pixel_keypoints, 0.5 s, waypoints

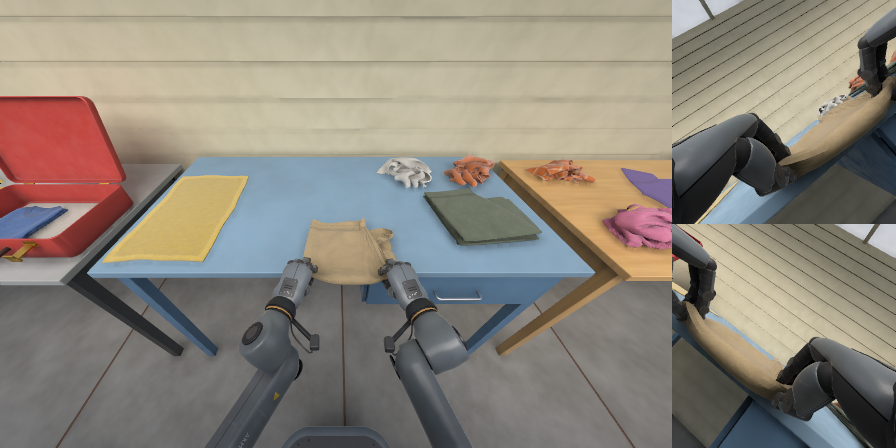R 132 139 609, -17 6 98, -17 -99 3, 6, tips 17 31 124, 24 53 125, 6 54 125, -13 49 122. L -66 132 609, 18 4 98, -16 99 -1, 4, tips 17 -32 124, 24 -54 126, 6 -52 126, -13 -48 121. Base. Head 0 43. Camera 1358, 0 -73 -68

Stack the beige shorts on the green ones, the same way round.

R568578493548572494547562494t503532487i499483492m500490495r500499499 L459575491474569493475560493t504469487i498520491m500511494r500500500 B500500500
